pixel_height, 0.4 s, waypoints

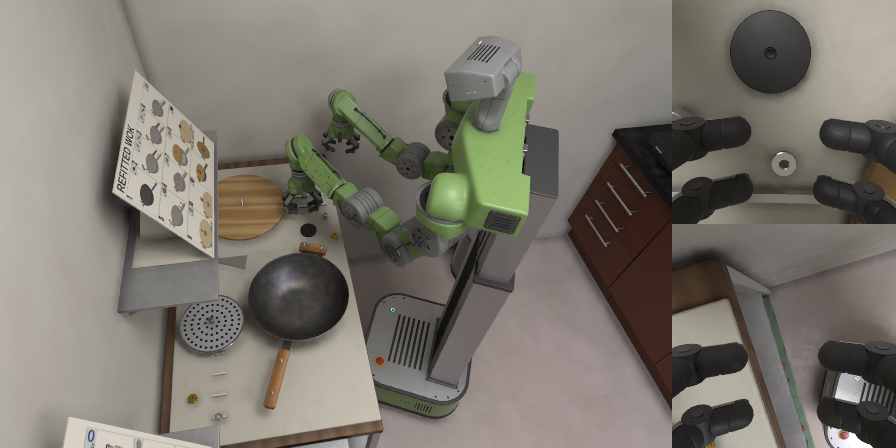R 47 1206 1340, 2 98 19, 99 0 -10, 36, tips 18 -26 131, 18 26 130, -18 26 131, -18 -26 130. L -86 1272 1085, 3 98 -20, -99 0 -16, 35, tips 18 26 131, 18 -25 130, -18 -25 130, -18 25 130. Base. Camera 1327, 2 78 63, 100 -2 0

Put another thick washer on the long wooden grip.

R340147122500500500501t500500500i500499500m500500500r500500500 L302216012500500500501t500500500i500500500m500500500r500500500 B500500500
